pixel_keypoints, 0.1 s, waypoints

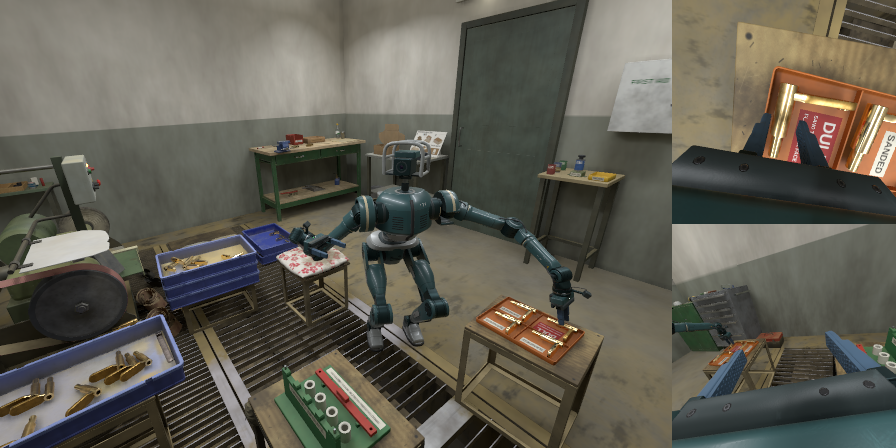R -7 106 1279, 80 26 -55, -60 28 -74, 110. L 990 418 1368, 17 97 16, -82 23 -52, 36. Base. Camera 1437, -4 -93 -36

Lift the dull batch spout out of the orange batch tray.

R475525500 L722606502722648501728641501 B500500500
